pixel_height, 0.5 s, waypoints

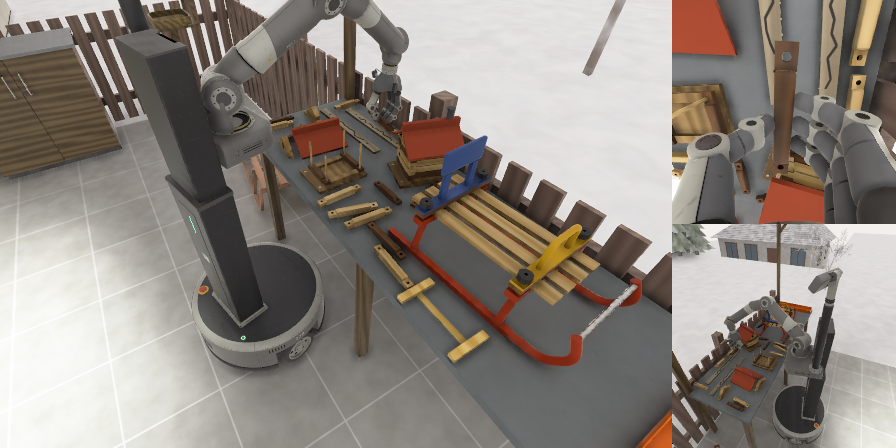R 173 713 1369, -10 99 -4, 90 10 42, 17, tips 0 -22 175, 30 18 178, 0 18 178, -30 18 178. Base. Camera 867, -1 69 72, 100 2 0

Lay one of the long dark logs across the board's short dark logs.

R370106208500535501485t500525489i500488495m500488495r500487495
